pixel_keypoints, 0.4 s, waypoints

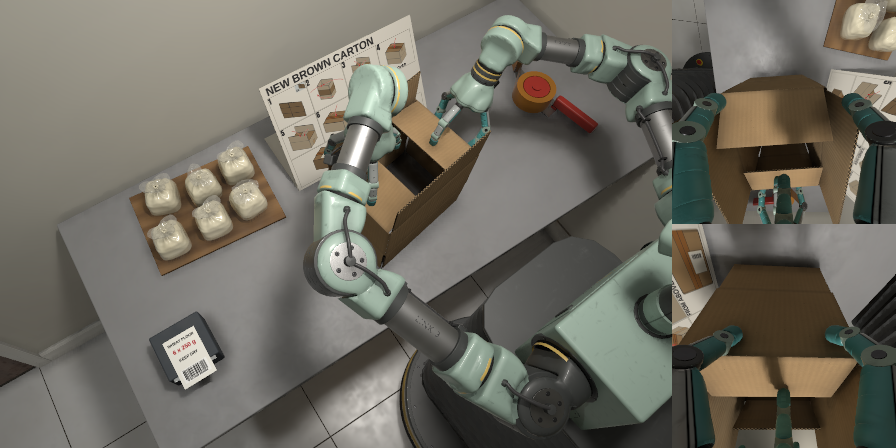R 256 -207 1211, -33 65 68, 28 76 -59, 103, tips 0 -59 147, 51 29 147, -52 29 146. L 57 -117 1054, -3 39 92, -93 -36 11, 141, tips 0 77 147, 67 -39 147, -69 -40 146. Base. Camera 1252, 0 -40 -92

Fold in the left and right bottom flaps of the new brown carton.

R642299505603342499625390500t500499500i500500500m503499500 L538315509496322511560400512t500505500i504498500m498499500 B500500500
